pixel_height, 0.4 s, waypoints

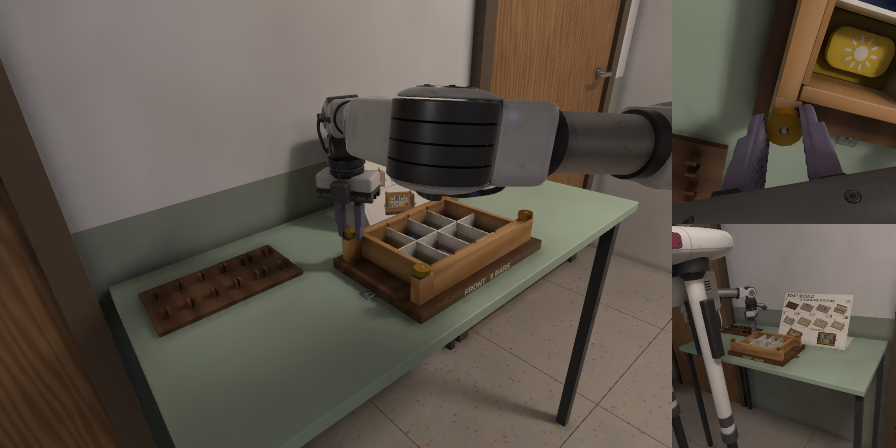R 4 361 712, 0 100 0, 90 0 -43, 25. Base. Camera 445, -3 44 90, 100 7 0

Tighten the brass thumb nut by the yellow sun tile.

R350230084500613501488 B500500500
